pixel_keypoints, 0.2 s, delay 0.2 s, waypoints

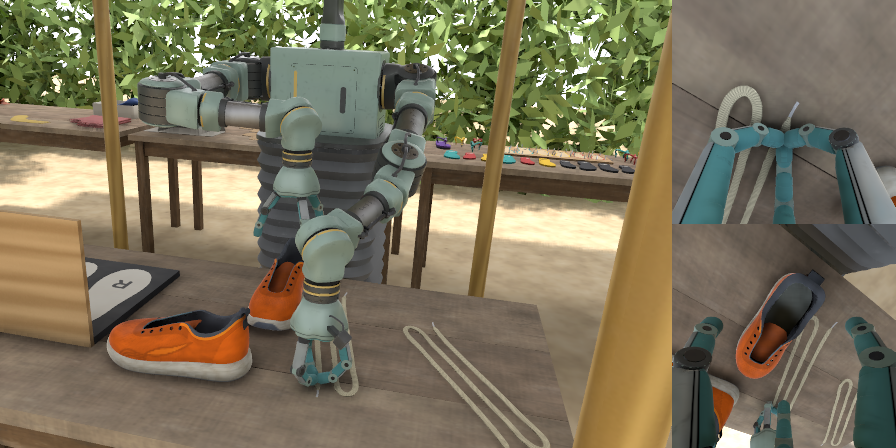R -85 22 1149, -5 95 32, 98 10 -16, 142, tips 0 -82 147, 71 41 147, -71 41 146. L -35 264 915, -7 97 22, -58 14 -80, 0, tips 0 7 133, 7 -4 133, -7 -4 133. Base. Camera 535, 5 -95 -32

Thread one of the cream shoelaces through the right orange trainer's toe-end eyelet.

R459432501422509500496520500t500499500i500500500m500500500 L483633501476736501483730501t500494498i494503498m506503498 B500500500
